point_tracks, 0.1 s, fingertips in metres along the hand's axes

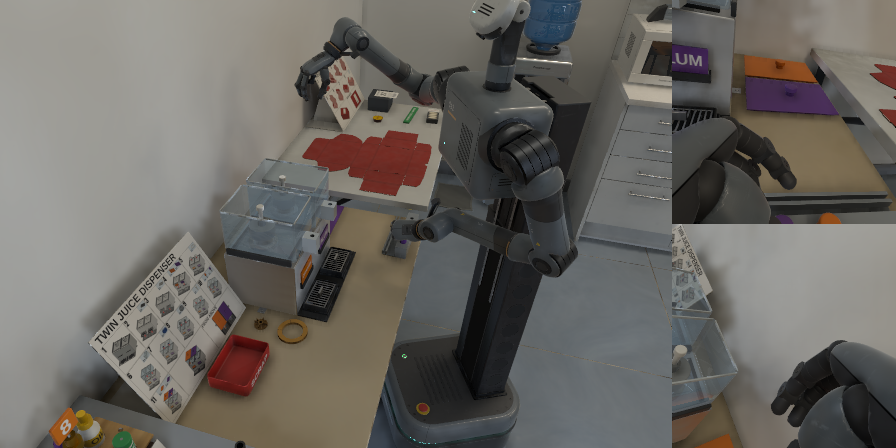R -74 -414 1599, -9 82 57, -93 13 -33, 31, tips 16 23 123, 26 70 125, 6 71 124, -13 40 66. L 234 21 1688, 19 15 97, 98 3 -20, 21, tips 17 -20 124, 26 -72 125, 6 -44 75, -13 -40 67. Base. Camera 1115, 1 -81 -59
0: (314.5, 56.8, 1.531)
1: (319.4, 94.1, 1.608)
2: (304.4, 94.7, 1.591)
3 thumb: (0.016, 0.023, 0.123)
4 index: (0.026, 0.070, 0.125)
5 middle: (0.006, 0.071, 0.124)
6 ring: (-0.013, 0.040, 0.066)
10: (401.8, 223.8, 1.572)
11: (410.1, 229.3, 1.684)
12: (397.9, 228.9, 1.692)
13 thumb: (0.017, -0.020, 0.124)
14 index: (0.026, -0.072, 0.125)
15 middle: (0.006, -0.044, 0.075)
16 ring: (-0.013, -0.040, 0.067)
base: (0.000, 0.000, 0.000)

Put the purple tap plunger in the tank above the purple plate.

0: (314.6, 56.7, 1.531)
1: (319.5, 94.0, 1.608)
2: (304.4, 94.7, 1.591)
4 index: (0.026, 0.069, 0.125)
10: (401.6, 224.9, 1.574)
11: (409.9, 230.3, 1.687)
12: (397.8, 229.8, 1.695)
13 thumb: (0.017, -0.021, 0.124)
16 ring: (-0.013, -0.040, 0.066)
